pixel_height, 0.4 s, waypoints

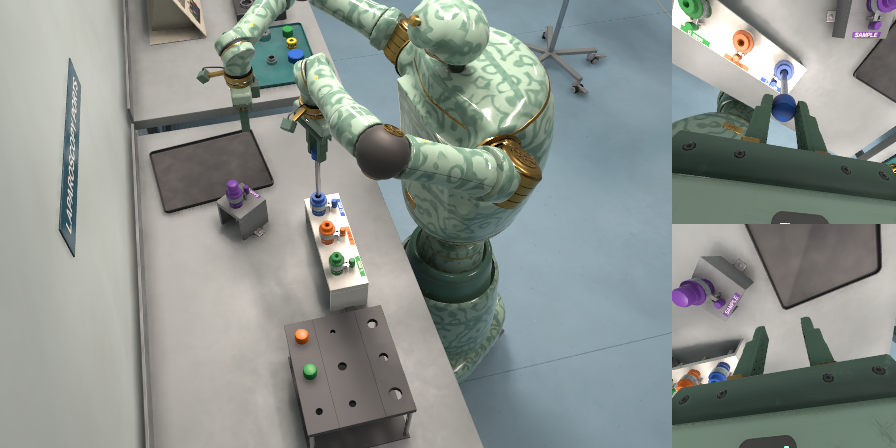R -231 1022 1208, 0 100 -1, -19 1 98, 40. L -44 964 1030, -1 100 0, -58 0 81, 27. Base. Camera 1254, 0 76 65, 100 0 0

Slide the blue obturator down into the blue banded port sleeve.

R244120233 L317159266500500500497 B500500500
